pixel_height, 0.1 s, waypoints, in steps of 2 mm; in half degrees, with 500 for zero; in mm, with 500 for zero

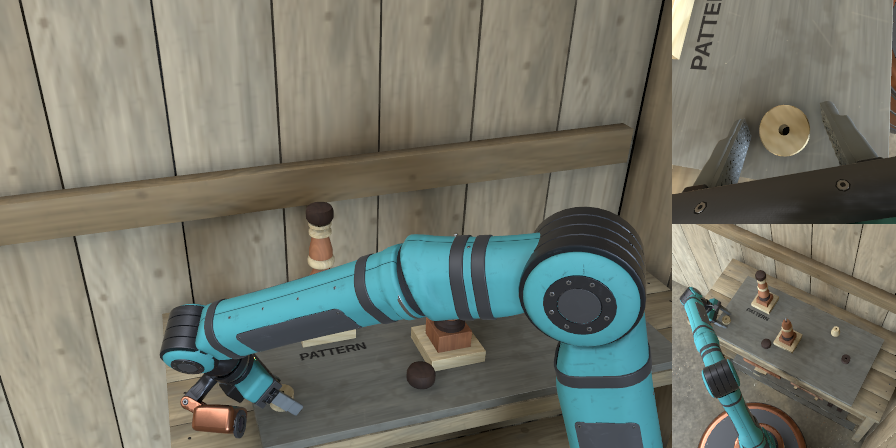R -101 785 853, 52 79 34, 55 0 -84, 66. Camera 1602, -1 48 88, 100 2 0

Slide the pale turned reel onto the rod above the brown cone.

R282393409500500500460
